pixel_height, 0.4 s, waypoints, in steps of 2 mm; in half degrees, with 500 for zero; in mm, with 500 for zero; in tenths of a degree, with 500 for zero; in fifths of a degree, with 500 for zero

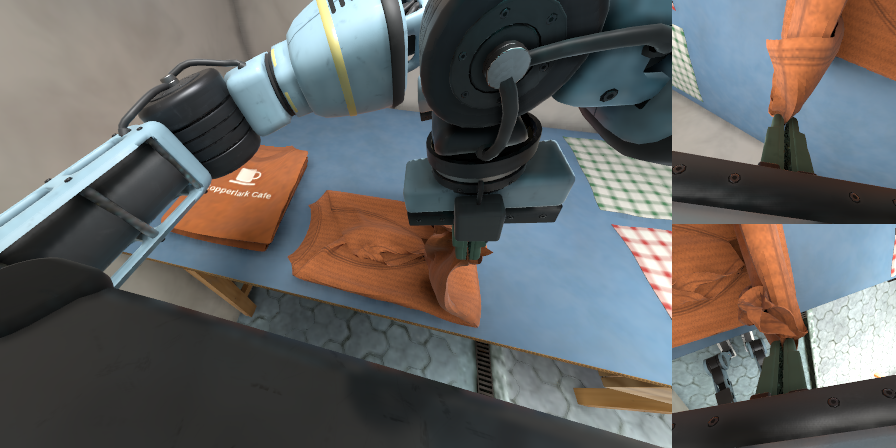R 156 233 132, 36 93 -10, 90 -37 -23, 2. L 222 233 378, 43 85 30, -90 38 23, 3. Base. Head 14 54. Camera 1252, 0 81 58, 100 0 0

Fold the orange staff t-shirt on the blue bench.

R489251510500500500498 L471131510500500500501 B501523500 E500499
